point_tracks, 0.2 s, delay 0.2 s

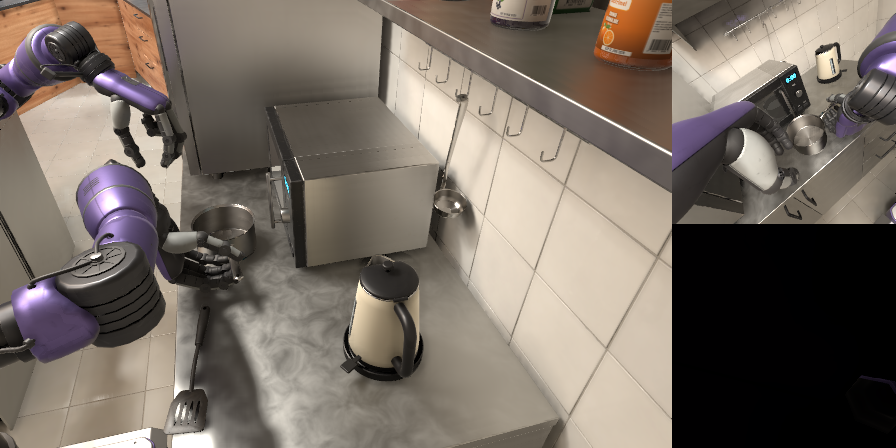R -261 105 1125, 96 18 21, -26 87 43, 35, tips 27 52 217, 37 114 219, 7 112 219, -22 111 213, -48 114 191. L -505 -182 1236, 4 90 44, -100 5 -2, 46, tips 26 -46 218, 41 -118 220, 11 -118 220, -17 -71 116, -37 -68 104. Camera 829, 0 -81 -59
0: (182.0, 256.8, 1.099)
1: (233.0, 255.7, 1.113)
2: (229.5, 273.7, 1.137)
3: (0.027, 0.052, 0.217)
4: (0.037, 0.114, 0.219)
5: (0.007, 0.112, 0.219)
6: (-0.022, 0.111, 0.213)
7: (-0.048, 0.114, 0.191)
10: (142.1, 113.5, 1.183)
11: (139.9, 157.8, 1.235)
12: (163.9, 156.7, 1.236)
13: (0.026, -0.046, 0.218)
14: (0.041, -0.118, 0.220)
15: (0.011, -0.118, 0.220)
16: (-0.017, -0.071, 0.116)
17: (-0.037, -0.068, 0.104)

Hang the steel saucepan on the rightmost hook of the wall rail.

0: (181.9, 256.8, 1.099)
1: (232.7, 257.4, 1.115)
2: (229.8, 272.0, 1.134)
3: (0.026, 0.057, 0.217)
4: (0.037, 0.109, 0.219)
5: (0.007, 0.105, 0.219)
6: (-0.022, 0.103, 0.213)
7: (-0.048, 0.104, 0.191)
10: (142.0, 113.5, 1.183)
11: (139.9, 157.8, 1.235)
12: (163.7, 156.7, 1.236)
13: (0.027, -0.046, 0.218)
16: (-0.017, -0.071, 0.115)
17: (-0.037, -0.068, 0.105)
